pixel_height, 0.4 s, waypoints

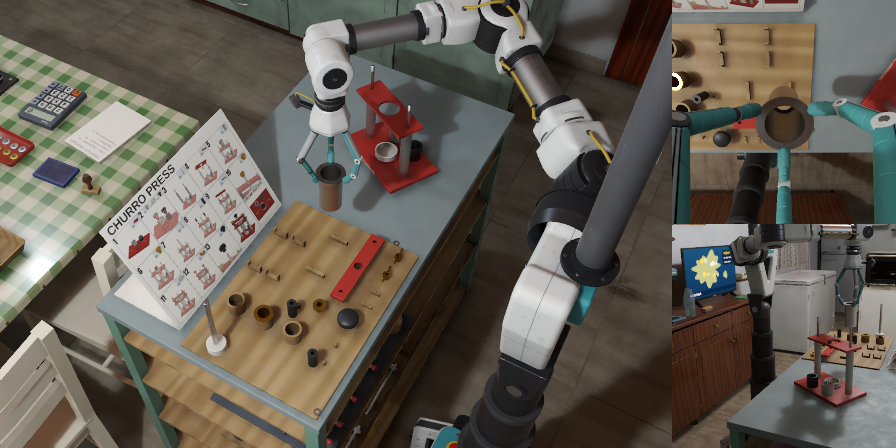R -15 1198 1090, 0 100 0, 87 0 50, 58, tips 0 -35 198, 31 18 199, -31 18 199. Base. Camera 1461, 0 78 62, 100 0 0

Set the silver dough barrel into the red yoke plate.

R363109305500500500486t500518496i475485493m525485492 B500500500
